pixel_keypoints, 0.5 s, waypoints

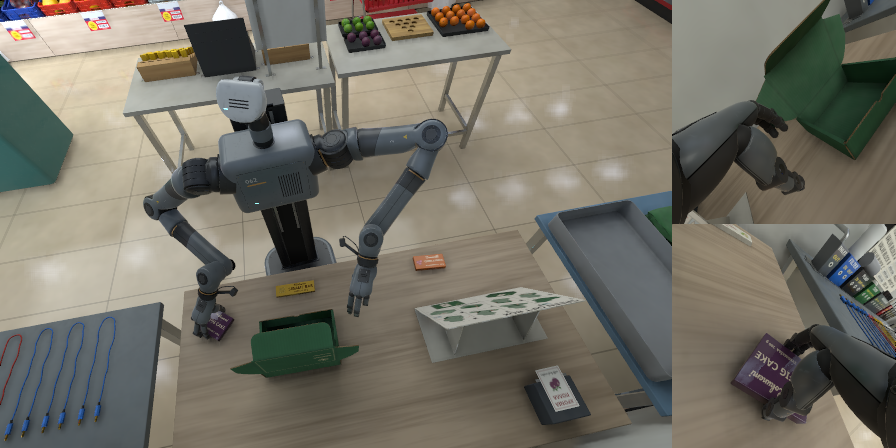R -449 360 1195, 3 55 84, -48 74 -47, 86, tips 17 -3 123, 28 100 125, 6 99 125, -13 41 65. L 65 244 1054, -1 68 73, 22 -71 67, 73, tips 17 -2 124, 28 -91 125, 6 -92 124, -13 -40 66. Base. Camera 1975, -4 -55 -83

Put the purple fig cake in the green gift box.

R364625485384626484368659490t501521501i499490502m500489500r500500495 L521580500522591503516631497t500501500i500500500m500499500r500500500 B500500500
